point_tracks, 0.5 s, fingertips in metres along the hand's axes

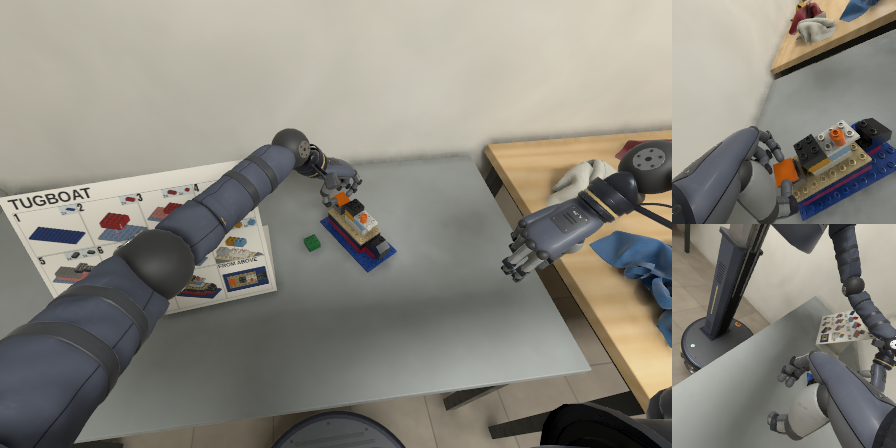R 343 78 562, 0 60 80, -95 26 -20, 43, tips 15 18 125, 24 75 125, 6 76 126, -10 40 66, -21 39 59. L 14 -59 777, 4 65 76, -79 49 -37, 15, tips 16 -25 107, 18 -67 109, 6 -45 63, -10 -43 56, -22 -41 51. Base. Camera 666, 0 -61 -79
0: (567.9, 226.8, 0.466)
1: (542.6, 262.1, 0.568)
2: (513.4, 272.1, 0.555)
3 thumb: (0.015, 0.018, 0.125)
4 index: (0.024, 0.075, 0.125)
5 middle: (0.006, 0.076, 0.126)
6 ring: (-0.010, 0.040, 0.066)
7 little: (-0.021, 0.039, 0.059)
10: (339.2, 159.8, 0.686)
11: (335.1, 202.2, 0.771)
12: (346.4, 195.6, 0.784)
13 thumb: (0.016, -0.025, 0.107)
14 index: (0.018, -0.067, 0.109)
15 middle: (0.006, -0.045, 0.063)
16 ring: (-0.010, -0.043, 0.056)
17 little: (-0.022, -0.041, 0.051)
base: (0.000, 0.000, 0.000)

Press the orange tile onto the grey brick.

0: (567.9, 226.9, 0.466)
1: (542.6, 262.1, 0.568)
2: (513.3, 272.2, 0.555)
6 ring: (-0.010, 0.039, 0.066)
10: (338.8, 162.2, 0.692)
11: (337.4, 202.7, 0.779)
12: (344.0, 198.8, 0.787)
13 thumb: (0.017, -0.042, 0.100)
14 index: (0.020, -0.051, 0.100)
16 ring: (-0.010, -0.044, 0.055)
17 little: (-0.021, -0.041, 0.052)
